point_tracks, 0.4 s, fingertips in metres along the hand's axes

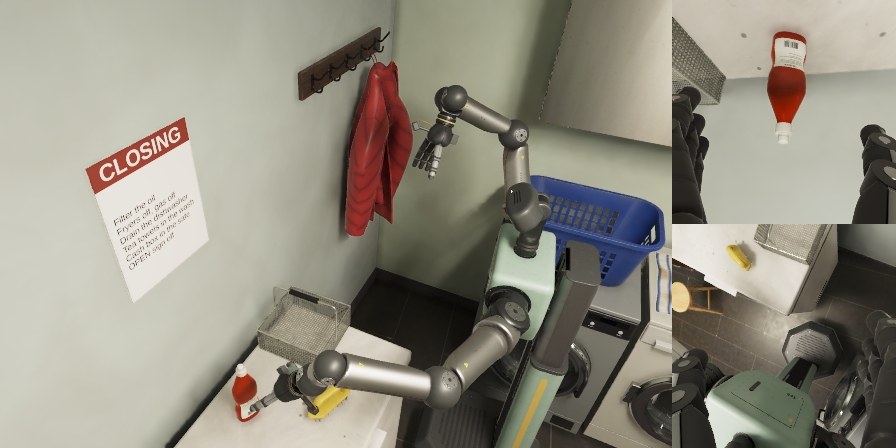R 291 -176 1513, -32 90 29, -4 -32 95, 126, tips 0 -75 145, 23 74 147, 0 74 147, -23 74 147. L -165 450 1287, -47 37 80, -66 45 -60, 126, tips 0 76 145, 23 -74 147, 0 -74 147, -23 -74 147. Camera 2244, 1 -80 -59
0: (439.8, 132.3, 1.478)
1: (430.9, 173.1, 1.444)
2: (420.7, 163.5, 1.582)
3 thumb: (0.000, -0.075, 0.145)
4 index: (0.023, 0.074, 0.147)
5 middle: (0.000, 0.074, 0.147)
6 ring: (-0.023, 0.074, 0.147)
10: (292.2, 383.2, 1.191)
11: (254.3, 405.9, 1.243)
12: (293.6, 370.4, 1.331)
13 thumb: (0.000, 0.076, 0.145)
14 index: (0.023, -0.074, 0.147)
15 middle: (0.000, -0.074, 0.147)
16 ring: (-0.023, -0.074, 0.147)

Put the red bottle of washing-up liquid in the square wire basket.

0: (439.6, 132.4, 1.479)
1: (430.6, 173.2, 1.445)
2: (420.5, 163.6, 1.583)
10: (291.0, 389.5, 1.219)
11: (250.7, 407.6, 1.269)
12: (289.0, 372.2, 1.358)
